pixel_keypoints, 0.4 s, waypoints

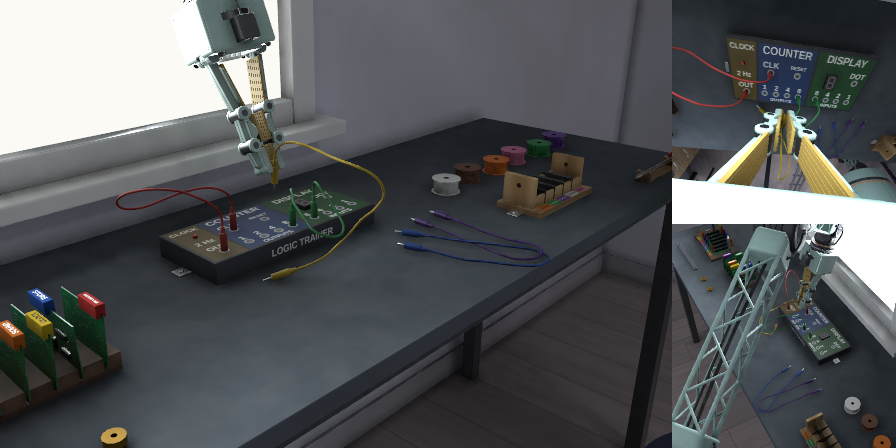R -106 -101 1086, 30 94 14, 70 -32 64, 9. Camera 466, -1 -93 -37

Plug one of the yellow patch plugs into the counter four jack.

R407334541427444530438440525
